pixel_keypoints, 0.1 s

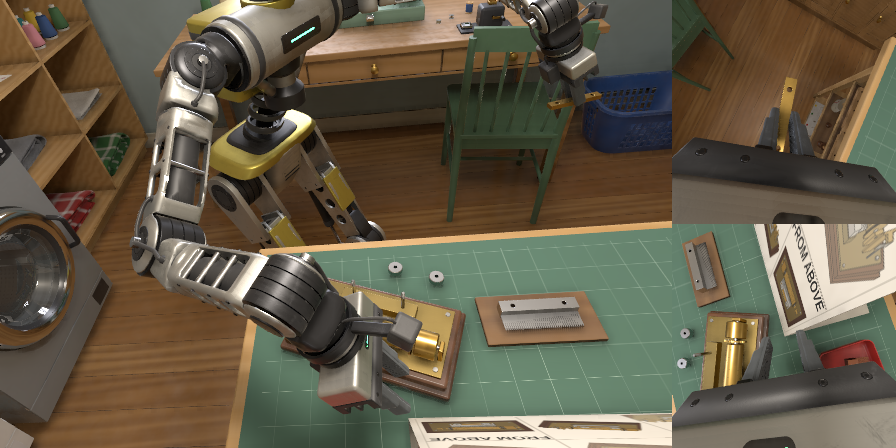R 73 193 496, 58 61 54, -9 70 -71, 35. L 485 -260 848, 55 51 66, 24 66 -71, 15. Base. Camera 1413, -10 -71 -70

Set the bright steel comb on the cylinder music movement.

R539628541588671536592732538 L725239500741312503732303497 B500500500
